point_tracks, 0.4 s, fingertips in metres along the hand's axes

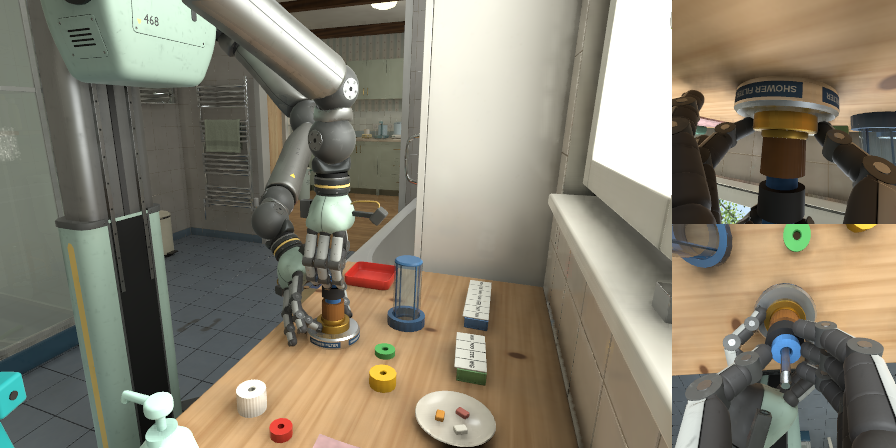R -6 90 710, 0 97 26, -37 24 -90, 24, tips 0 -20 145, 23 17 146, 0 22 147, -23 18 146. L -11 168 734, 53 75 -40, 74 -18 65, 52, tips 0 37 144, 23 -78 145, 0 -33 146, -23 -78 145. Base. Camera 385, 0 -97 -25
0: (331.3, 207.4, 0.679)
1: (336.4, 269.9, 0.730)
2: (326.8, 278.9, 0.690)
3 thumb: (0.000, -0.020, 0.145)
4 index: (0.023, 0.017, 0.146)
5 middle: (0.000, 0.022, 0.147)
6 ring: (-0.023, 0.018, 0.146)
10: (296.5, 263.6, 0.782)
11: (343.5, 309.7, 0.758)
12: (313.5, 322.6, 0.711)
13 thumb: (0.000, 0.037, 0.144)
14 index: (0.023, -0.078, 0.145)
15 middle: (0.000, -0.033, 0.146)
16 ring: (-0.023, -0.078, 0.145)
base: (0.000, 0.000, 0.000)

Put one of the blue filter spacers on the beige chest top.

0: (331.3, 191.1, 0.672)
1: (334.9, 256.9, 0.716)
2: (328.6, 262.2, 0.690)
3 thumb: (0.000, -0.009, 0.141)
4 index: (0.023, 0.013, 0.145)
5 middle: (0.000, 0.013, 0.144)
6 ring: (-0.023, 0.014, 0.144)
10: (296.5, 264.7, 0.784)
11: (340.4, 312.0, 0.755)
12: (316.6, 322.4, 0.718)
13 thumb: (0.000, 0.005, 0.134)
15 middle: (0.000, 0.012, 0.127)
